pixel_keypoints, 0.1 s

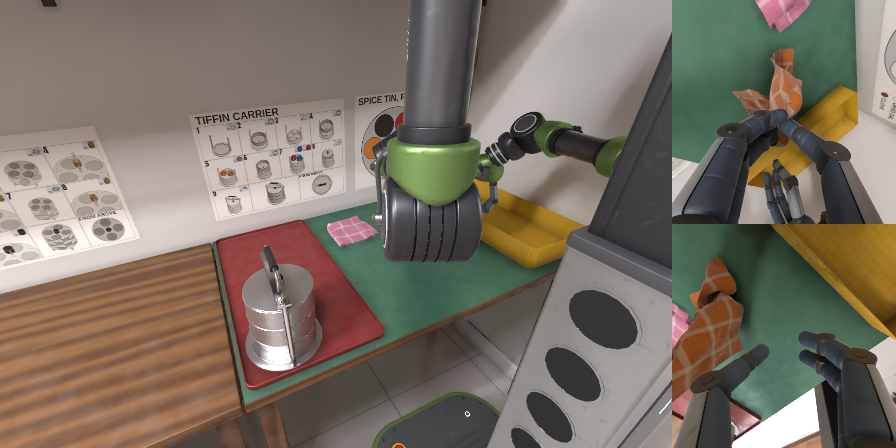R 380 -49 885, -9 84 54, 92 27 -26, 32, tips 0 -25 145, 12 24 147, -12 24 147. L 206 -93 885, 30 54 78, 18 -84 51, 0, tips 0 4 146, 12 -5 147, -12 -5 148. Base. Camera 570, -4 -86 -50

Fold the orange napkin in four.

R647414500t500499500i500500500m500500500 L565410474570449479570462474t500476486i500516491m500520489
